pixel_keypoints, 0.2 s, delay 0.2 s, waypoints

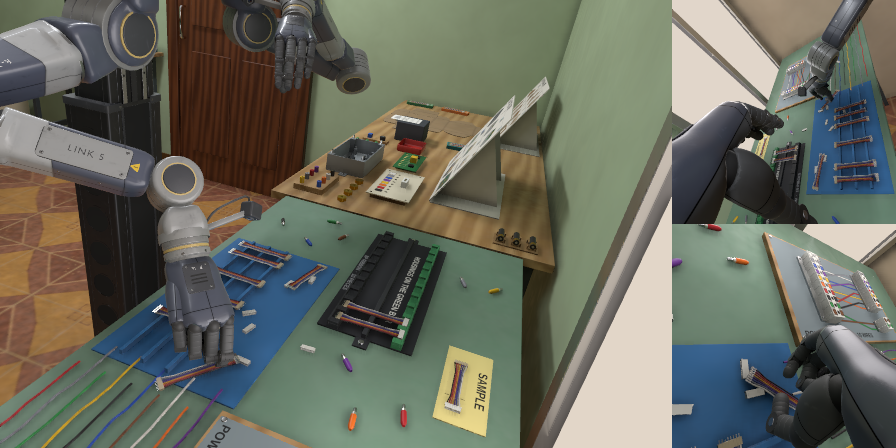R -170 180 649, -11 90 43, 51 42 -75, 8, tips 17 30 106, 18 64 108, 6 43 74, -10 40 66, -22 39 60. L -102 -268 909, -11 98 19, -9 -20 98, 96, tips 15 12 123, 21 -106 124, 4 -106 125, -13 -107 122, -28 -104 102. Base. Camera 490, 12 -89 -44

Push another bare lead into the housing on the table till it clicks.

R383598498379690507384709513t500499501i500500500m500500500r500501499l500500500 L452193500447295500446287500 B500500501
